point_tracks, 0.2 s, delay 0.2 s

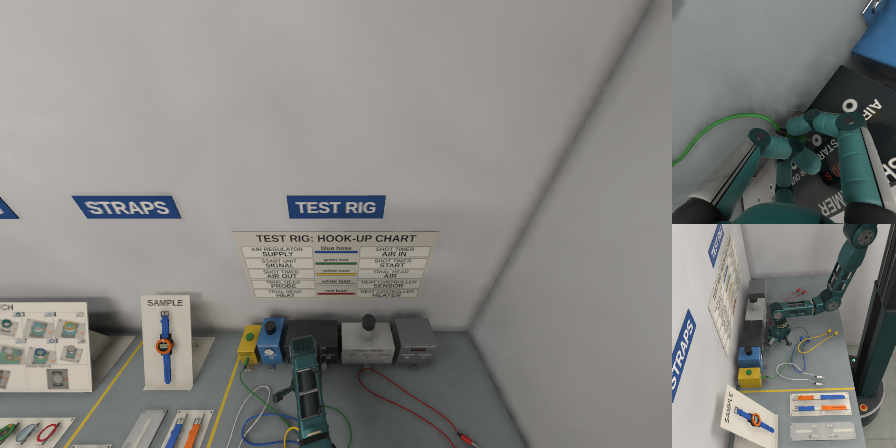R -86 512 760, 1 49 87, 1 -87 49, 20, tips 0 29 105, 10 6 134, -12 7 134. Base. Head 0 33. Camera 1668, 0 -84 -55
0: (305.4, 377.5, 0.656)
1: (309.4, 381.0, 0.750)
2: (310.2, 366.8, 0.770)
3: (0.000, 0.029, 0.105)
4: (0.010, 0.006, 0.134)
5: (-0.012, 0.007, 0.134)
base: (0.000, 0.000, 0.000)
head: (-0.001, 0.579)

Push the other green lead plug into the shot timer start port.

0: (305.5, 373.5, 0.666)
1: (310.0, 374.9, 0.764)
2: (310.7, 366.1, 0.776)
4: (-0.005, -0.003, 0.119)
5: (0.000, 0.000, 0.125)
